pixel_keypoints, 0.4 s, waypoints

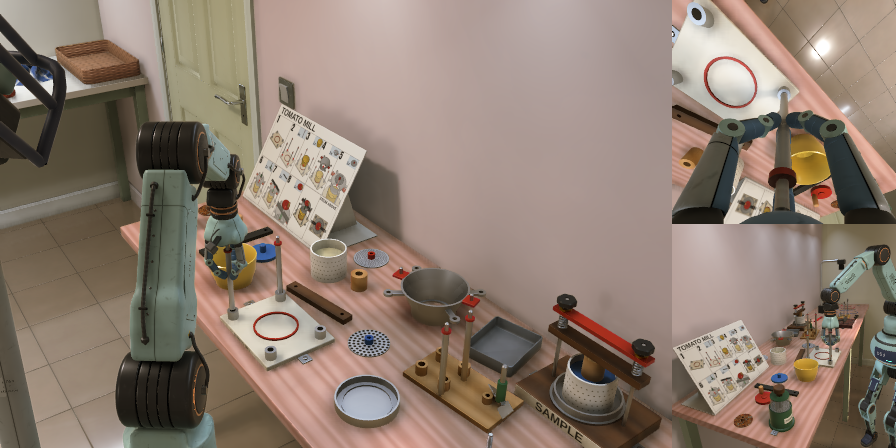R -242 110 1653, 0 88 48, -75 -31 58, 7, tips 0 -12 146, 10 5 146, -10 5 146. Base. Camera 1043, 0 -87 -49

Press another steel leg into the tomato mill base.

R389504502396576503390570500t500511495i486492492m513492493 B500500500
